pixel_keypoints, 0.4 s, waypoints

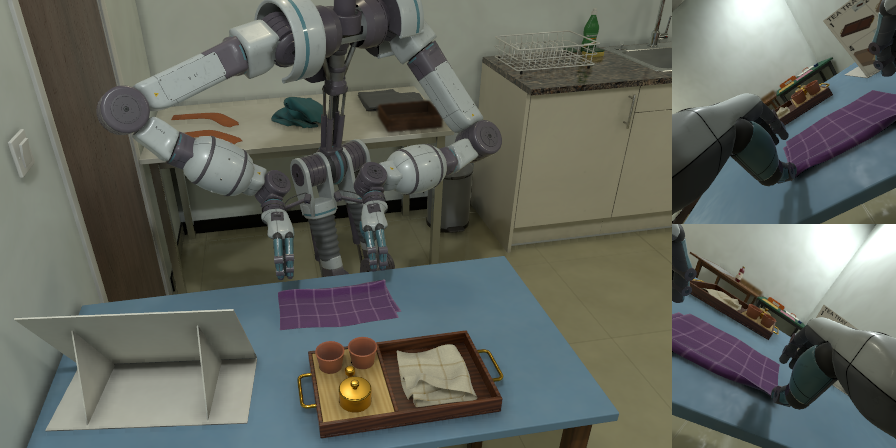R -132 123 1538, 9 99 5, 7 5 -100, 45, tips 21 25 153, 30 91 154, 6 91 155. L 104 103 1556, 8 100 5, -7 -5 100, 46, tips 21 -25 153, 30 -91 155, 6 -91 154. Base. Camera 944, -4 -87 -50

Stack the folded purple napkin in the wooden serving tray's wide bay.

R446496496450560500450565493t500493500i500507501m500507500 L534483496536548494539551499t500500500m500500500 B500500500
